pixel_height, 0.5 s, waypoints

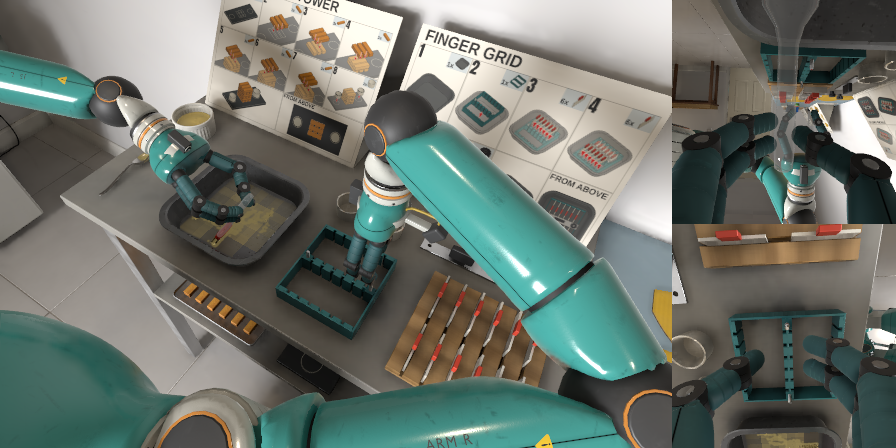R 73 481 324, 0 100 1, -51 0 -86, 33, tips 0 -26 146, 12 24 147, -12 24 147. L -129 453 394, 77 42 -48, 53 -1 85, 12, tips 0 15 144, 12 -13 145, -12 -14 146. Camera 594, 3 78 63, 100 -4 0

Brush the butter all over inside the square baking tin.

R372257113500500500501t500500500i500500500m500500500 L274206143497499495488t500474486i500522489m500526487
